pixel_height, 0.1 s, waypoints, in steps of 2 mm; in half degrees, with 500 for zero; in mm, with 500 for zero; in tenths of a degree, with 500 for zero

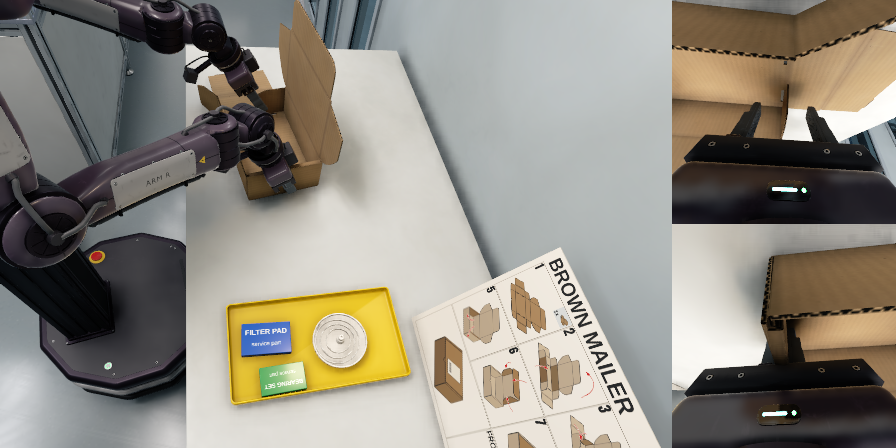R 11 718 564, 37 92 15, -38 1 92, 9. L -80 677 786, 44 88 18, -37 0 93, 65. Base. Camera 1589, 13 83 54, 99 -16 0

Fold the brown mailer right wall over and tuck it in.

R288186432501500499498 L236077480494500516500 B500500500
